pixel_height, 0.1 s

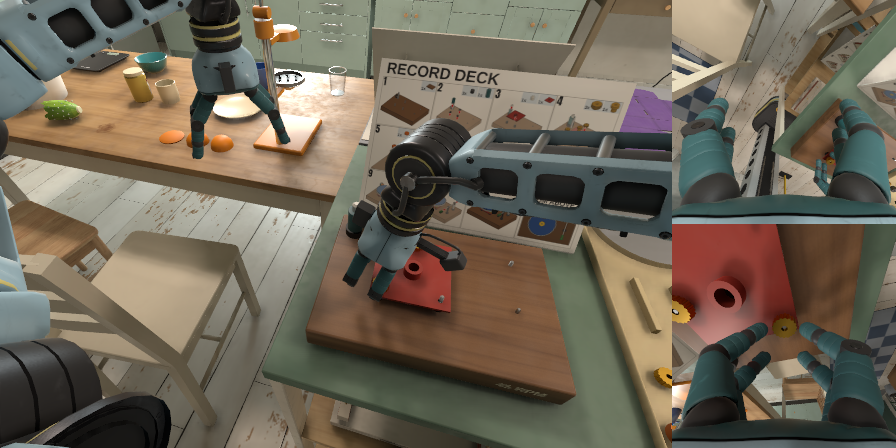R 52 404 289, -18 98 10, -48 0 -88, 32, tips 19 -24 131, 19 24 131, -19 24 131, -19 -24 131. L -150 278 459, -1 100 0, 95 1 32, 112, tips 19 66 131, 19 -66 131, -19 -66 131, -19 66 131. Base. Camera 492, 0 72 70, 100 0 0

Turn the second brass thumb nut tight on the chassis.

R369278088500435501501t500499500i500500500m500500500r500500500 L239136214500500500500i500500500 B500500500
